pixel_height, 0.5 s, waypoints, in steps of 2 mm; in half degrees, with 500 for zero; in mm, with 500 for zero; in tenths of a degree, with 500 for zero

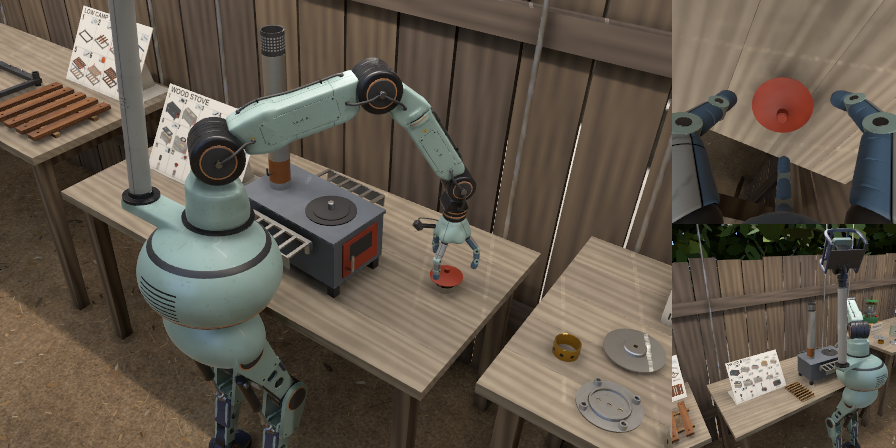R 303 1154 1442, 0 100 -1, 60 0 80, 115, tips 0 -66 146, 56 33 146, -57 33 147. Base. Camera 1902, 0 58 81, 100 0 0

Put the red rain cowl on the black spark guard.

R445277347501501500501t500500500i500500500m500500500
